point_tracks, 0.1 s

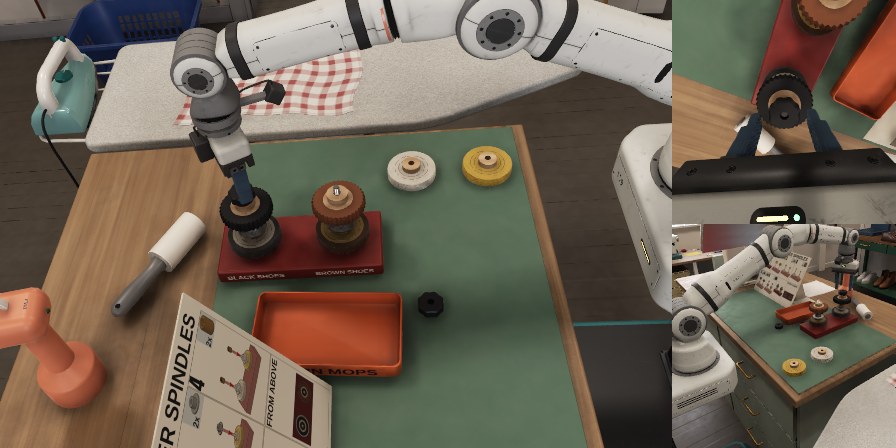R -152 -65 1012, 10 64 76, 43 66 -61, 54. Base. Camera 903, -10 -64 -76
0: (218.8, 122.9, 0.920)
1: (229.2, 166.7, 1.034)
2: (245.5, 196.5, 0.989)
base: (0.000, 0.000, 0.000)

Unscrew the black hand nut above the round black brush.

0: (221.7, 133.9, 0.934)
1: (233.0, 175.4, 1.049)
2: (246.6, 206.2, 1.003)
